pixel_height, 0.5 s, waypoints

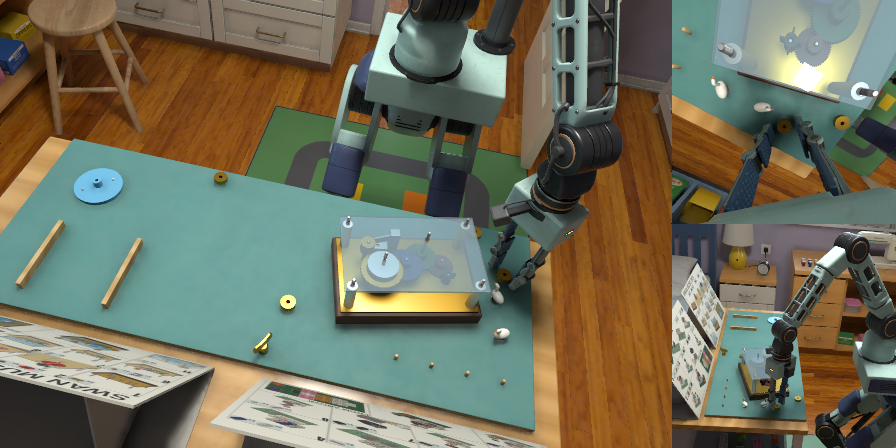R 358 723 492, 0 100 -1, -56 1 83, 38. Base. Camera 772, 7 79 61, 100 -9 0

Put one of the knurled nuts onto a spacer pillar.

R506271036 B500500500
